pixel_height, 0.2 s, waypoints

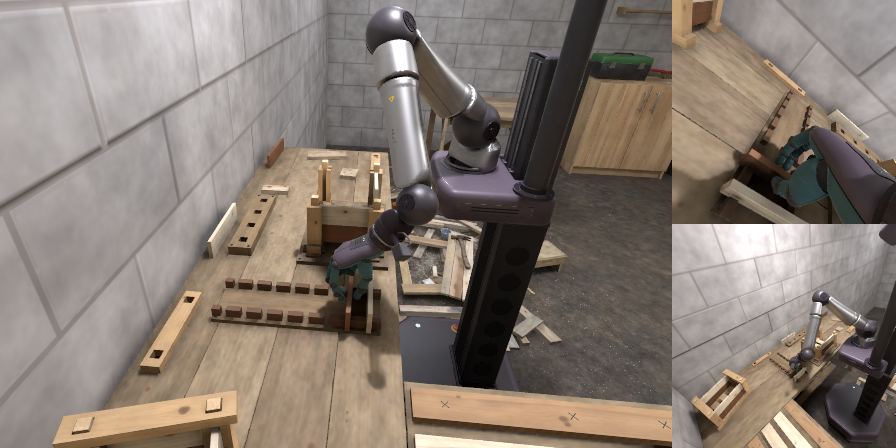R 42 550 648, 0 100 0, -100 0 9, 15, tips 15 32 124, 23 62 125, 6 62 125, -10 40 66, -21 39 59. Base. Camera 606, 1 51 86, 100 -3 0

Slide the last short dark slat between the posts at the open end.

R348294052500500500493t500504500i500497500m500496500r500501499l500500500 B500501500
